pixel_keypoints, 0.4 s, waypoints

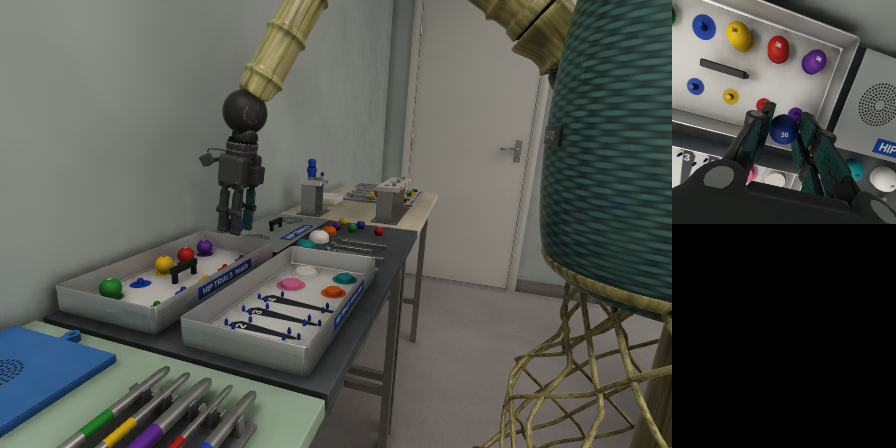R -216 -4 831, -16 94 29, 33 -23 92, 33. Base. Camera 320, 4 -97 -25

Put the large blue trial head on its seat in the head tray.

R322423369310520374329511374 B500500500
